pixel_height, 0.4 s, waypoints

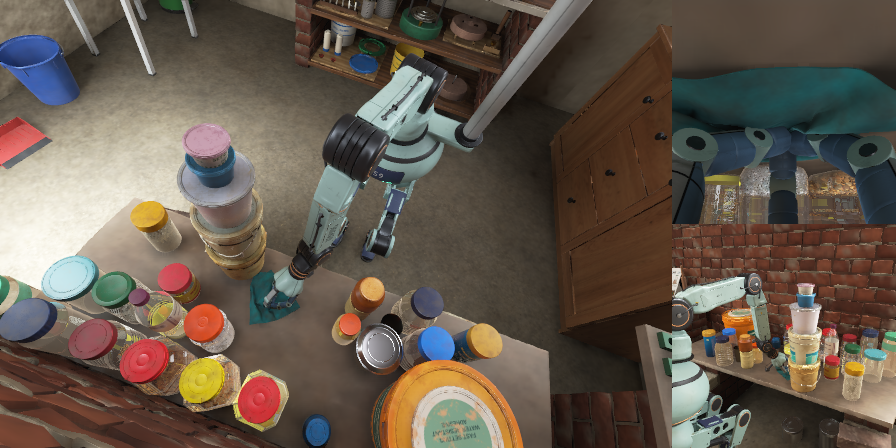R -71 966 267, -47 80 -38, 24 -30 -92, 0, tips 0 -4 141, 3 8 144, -11 5 147. Base. Camera 977, 11 86 50, 99 -13 0

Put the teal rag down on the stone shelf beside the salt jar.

R257306003501527499506t500489505i506497502m502500499 B500500500
